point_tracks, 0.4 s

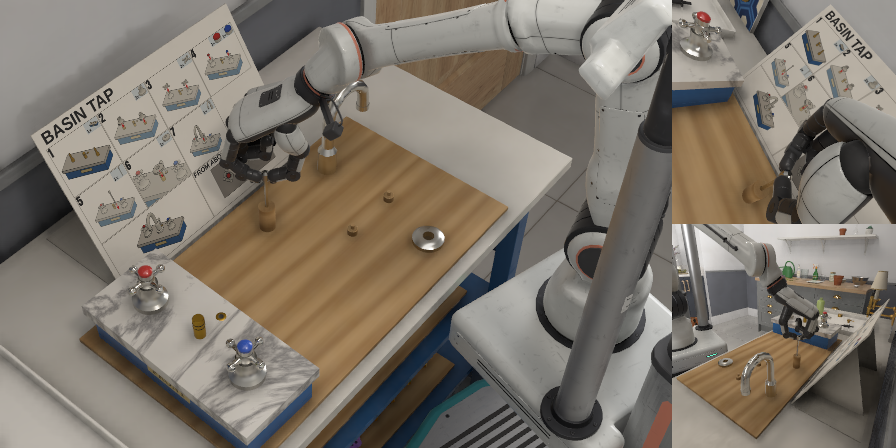R -115 -71 1709, 0 67 75, -100 -7 6, 0, tips 25 51 154, 26 79 157, 9 62 94, -13 58 84, -30 57 75. Camera 1352, 1 -66 -75
0: (260.3, 124.2, 1.620)
1: (270.0, 179.4, 1.709)
2: (257.7, 178.5, 1.710)
3: (0.025, 0.051, 0.154)
4: (0.026, 0.079, 0.157)
5: (0.009, 0.062, 0.094)
6: (-0.013, 0.058, 0.084)
7: (-0.030, 0.057, 0.075)

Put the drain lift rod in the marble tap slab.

0: (258.8, 101.4, 1.584)
1: (268.8, 159.0, 1.673)
2: (256.3, 158.2, 1.674)
3: (0.026, 0.061, 0.150)
4: (0.028, 0.069, 0.151)
5: (0.009, 0.063, 0.090)
6: (-0.014, 0.059, 0.080)
7: (-0.030, 0.058, 0.072)
